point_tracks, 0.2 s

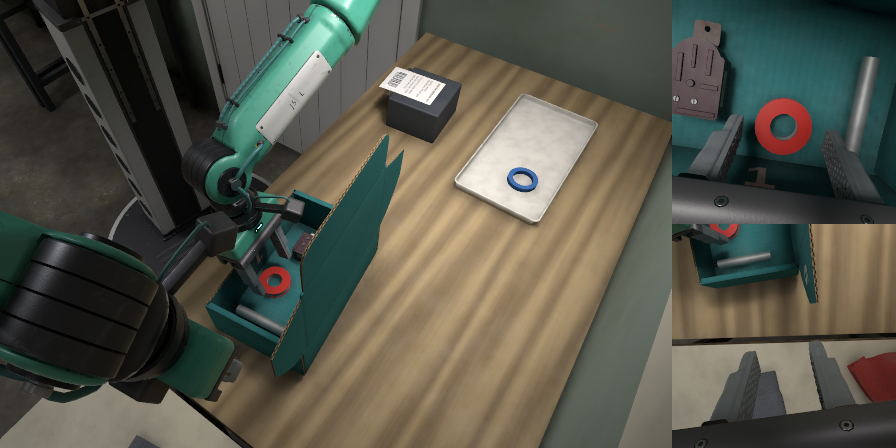R -124 132 483, 14 39 91, 89 36 -28, 41. L -104 72 787, 25 68 69, -47 71 -53, 66. Base. Camera 1502, -1 -59 -81
0: (149.3, 335.1, 0.374)
1: (182.9, 344.2, 0.492)
2: (233.9, 371.3, 0.474)
10: (241.3, 216.7, 0.703)
11: (254.9, 289.3, 0.764)
12: (283.9, 248.5, 0.809)
base: (0.000, 0.000, 0.000)

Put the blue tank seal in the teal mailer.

0: (149.4, 334.6, 0.374)
1: (183.0, 343.8, 0.492)
2: (234.0, 371.0, 0.474)
10: (237.6, 190.8, 0.663)
11: (252.2, 269.6, 0.723)
12: (282.8, 227.8, 0.769)
